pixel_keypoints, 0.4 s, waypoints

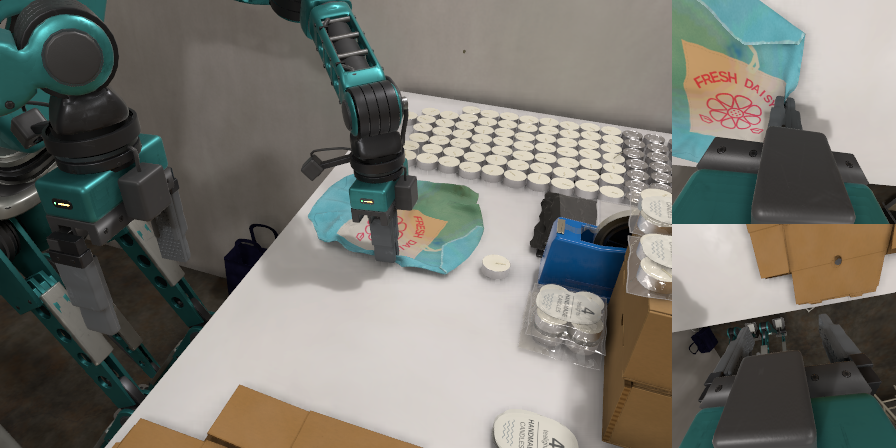R -174 50 539, 8 84 54, -37 52 -76, 94. L 70 37 843, 13 84 53, -38 53 -76, 3. Camera 527, 1 -82 -57

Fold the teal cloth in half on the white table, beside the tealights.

R266404500 L542427502546549500552533504
